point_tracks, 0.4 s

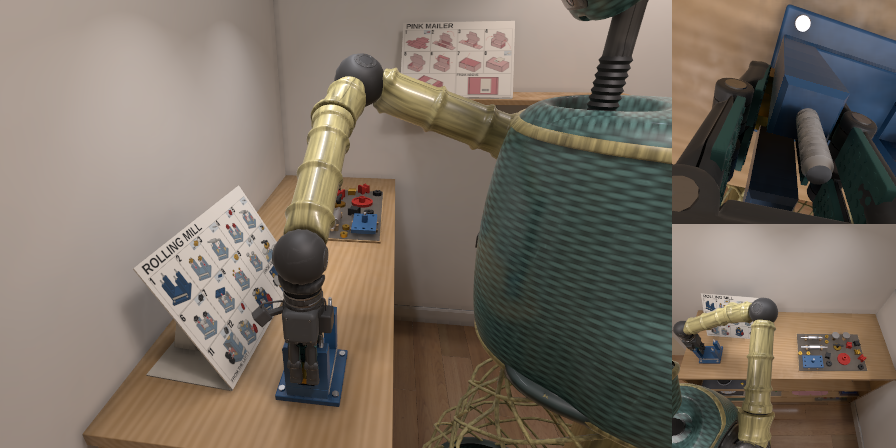R -53 259 709, 1 90 44, 14 -44 89, 31. Base. Camera 624, -1 -90 -44
0: (302.9, 312.1, 0.656)
1: (303.0, 375.5, 0.686)
2: (308.7, 354.3, 0.731)
base: (0.000, 0.000, 0.000)

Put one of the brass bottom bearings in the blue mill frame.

0: (303.1, 316.5, 0.660)
1: (303.8, 376.8, 0.695)
2: (308.2, 360.2, 0.730)
